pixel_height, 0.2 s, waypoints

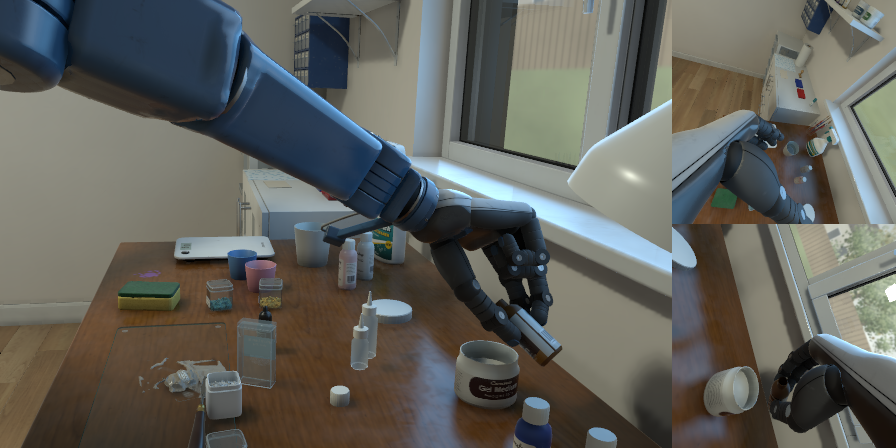R 237 280 710, 52 82 -25, 69 -23 68, 25, tips 21 43 176, 34 91 178, 8 88 178, -14 60 79, -31 59 72. L -224 -88 1093, 81 58 -2, 27 -41 -87, 136, tips 21 15 175, 30 -148 177, 6 -149 178, -18 -150 173, -40 -147 146. Camera 397, 1 23 97, 100 -4 0

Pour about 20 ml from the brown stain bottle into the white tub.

R519325110483500478486t501510498i499496499m500496499r500500500l501499501 L206023485500500500500
